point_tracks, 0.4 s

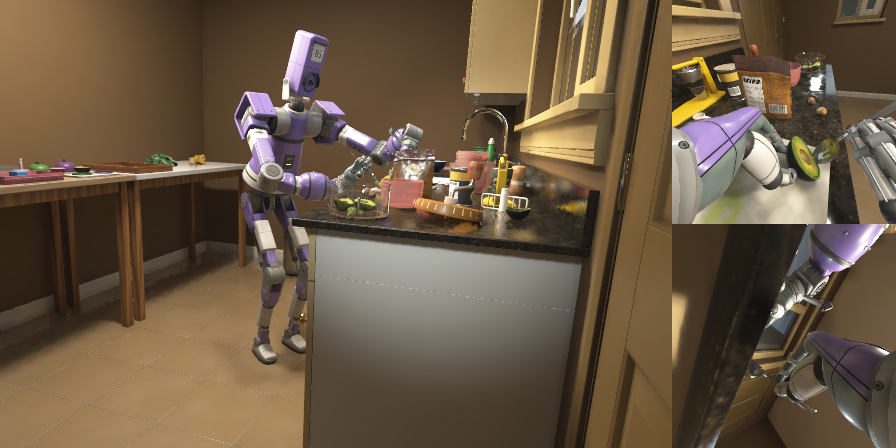R 113 -213 1648, 10 1 -99, 67 -74 6, 0, tips 15 39 124, 21 53 125, 4 53 124, -12 48 121. L 218 -177 1666, -51 86 6, -24 -21 95, 15, tips 15 -25 124, 15 -68 125, 6 -43 74, -10 -40 66. Base. Camera 1099, 4 -98 -19
0: (359.9, 169.6, 1.768)
1: (363.3, 168.1, 1.648)
2: (366.9, 164.1, 1.649)
3: (0.015, 0.039, 0.124)
4: (0.021, 0.053, 0.125)
5: (0.004, 0.053, 0.124)
6: (-0.012, 0.048, 0.121)
10: (409.0, 148.8, 1.659)
11: (390.9, 175.8, 1.683)
12: (394.3, 176.8, 1.650)
13: (0.015, -0.025, 0.124)
14: (0.015, -0.068, 0.125)
15: (0.006, -0.043, 0.074)
16: (-0.010, -0.040, 0.066)
base: (0.000, 0.000, 0.000)

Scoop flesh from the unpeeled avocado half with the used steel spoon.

0: (359.5, 171.3, 1.770)
1: (362.6, 169.9, 1.650)
2: (365.9, 165.7, 1.651)
3: (0.016, 0.049, 0.121)
4: (0.020, 0.046, 0.123)
5: (0.004, 0.051, 0.124)
6: (-0.012, 0.047, 0.120)
10: (408.1, 147.3, 1.657)
11: (390.0, 174.3, 1.681)
12: (393.4, 175.3, 1.648)
13: (0.015, -0.026, 0.124)
15: (0.006, -0.043, 0.075)
